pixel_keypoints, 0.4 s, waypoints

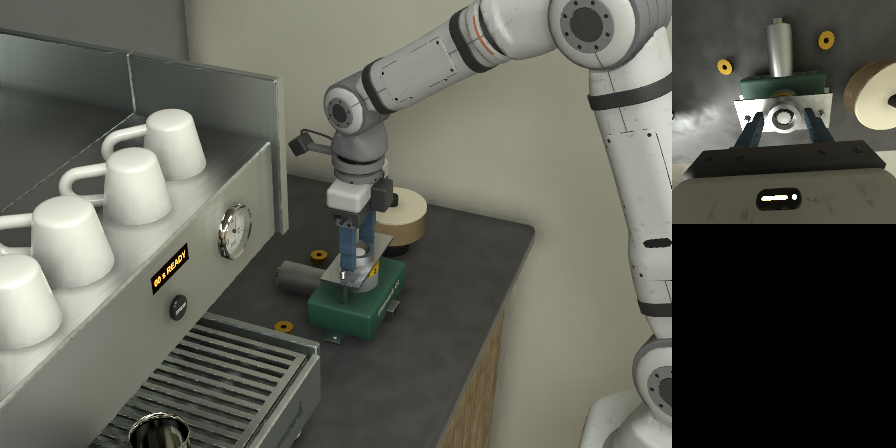R 30 34 1361, 1 84 54, 39 -50 77, 58. Base. Camera 864, 0 -84 -54

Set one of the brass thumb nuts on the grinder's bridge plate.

R514405487506534494521504481 B500500500
